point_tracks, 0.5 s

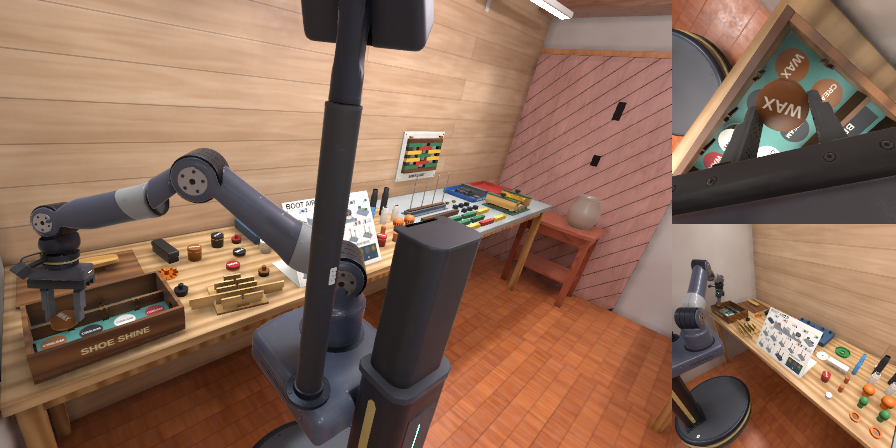R -618 208 779, -9 98 20, -98 -5 -16, 48. Base. Camera 688, 12 -91 -39
0: (60.3, 264.2, 0.755)
1: (80.8, 314.3, 0.785)
2: (47.5, 314.0, 0.774)
base: (0.000, 0.000, 0.000)

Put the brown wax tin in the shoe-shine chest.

0: (46.9, 270.7, 0.729)
1: (64.8, 323.4, 0.755)
2: (34.2, 321.3, 0.749)
